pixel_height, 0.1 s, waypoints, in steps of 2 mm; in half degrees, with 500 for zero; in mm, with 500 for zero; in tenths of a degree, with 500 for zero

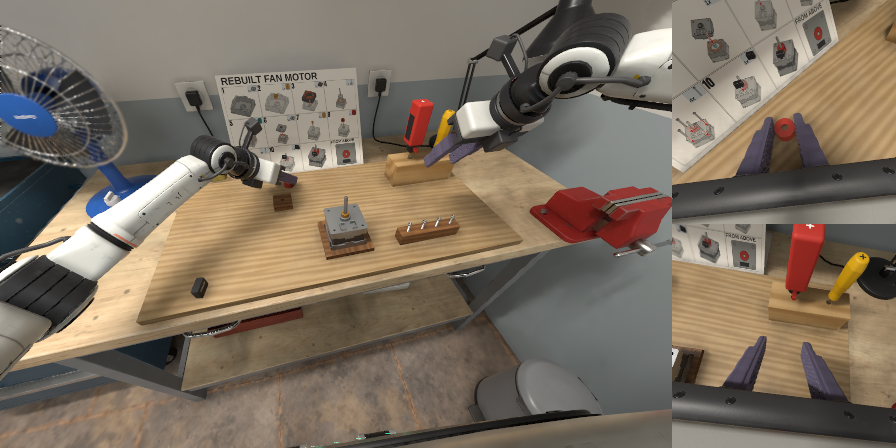R 239 260 456, -13 81 58, 97 0 23, 53. L -144 385 562, 33 66 67, 90 0 -44, 30. Base. Camera 1331, 0 72 69, 100 0 0

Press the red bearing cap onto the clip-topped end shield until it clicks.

R449155535 L287173482500501500470 B500500500
